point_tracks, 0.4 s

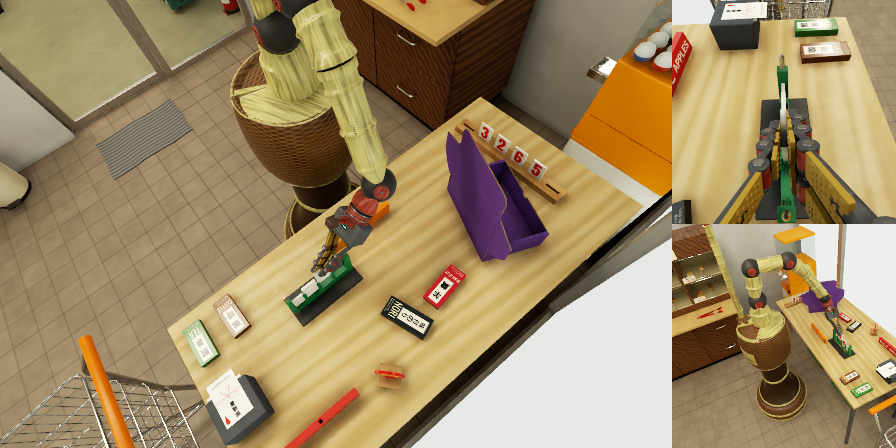R -36 117 982, -48 75 46, -61 -66 44, 5. Base. Camera 1870, -14 -45 -88
0: (343.7, 233.9, 0.927)
1: (324.1, 270.9, 0.977)
2: (318.5, 264.2, 0.988)
base: (0.000, 0.000, 0.000)

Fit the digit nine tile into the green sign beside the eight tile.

0: (344.1, 235.4, 0.936)
1: (324.1, 271.4, 0.987)
2: (319.6, 266.0, 0.995)
